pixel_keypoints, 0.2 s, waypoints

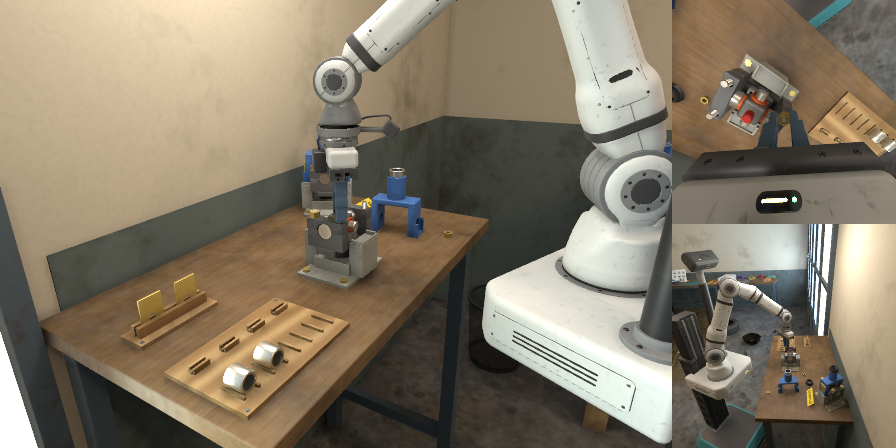R 7 -20 818, 2 93 36, 12 35 -93, 16. Base. Camera 407, -2 -93 -36

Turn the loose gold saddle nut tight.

R502381499501475508504490491 B500500500
